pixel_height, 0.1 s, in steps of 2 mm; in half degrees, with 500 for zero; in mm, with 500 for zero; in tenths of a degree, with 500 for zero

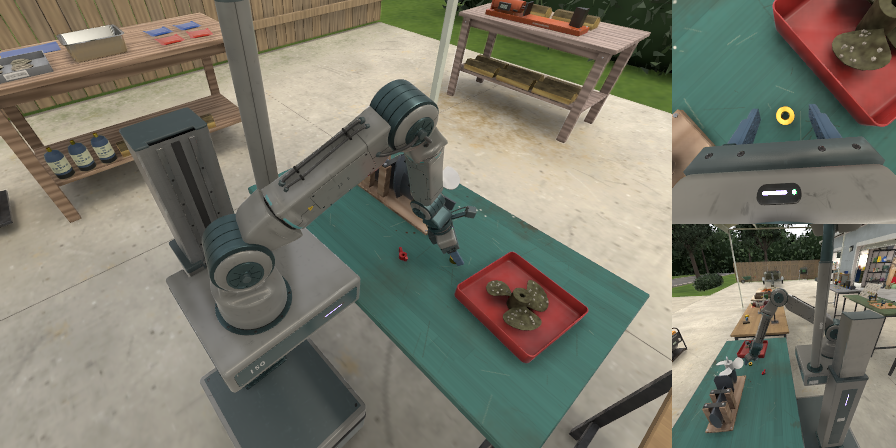R 349 787 664, 53 85 -3, -5 0 -100, 70. Base. Camera 1590, -1 71 71, 100 1 0

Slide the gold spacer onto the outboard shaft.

R454254392 B500500500
